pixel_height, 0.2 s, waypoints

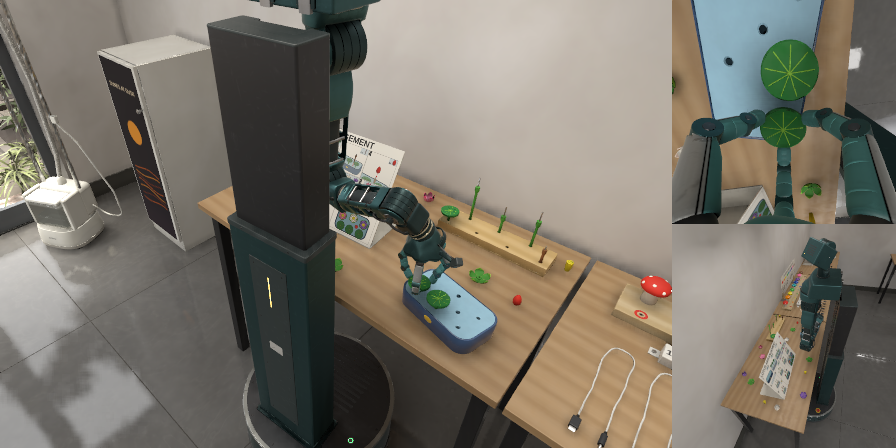R 213 757 769, 2 100 -1, -99 2 -17, 48, tips 0 -33 152, 28 16 152, -28 16 152. Base. Camera 845, 1 61 80, 100 -1 0

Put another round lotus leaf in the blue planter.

R418280087500500500502t500499500i501501500m499501500 B500500500
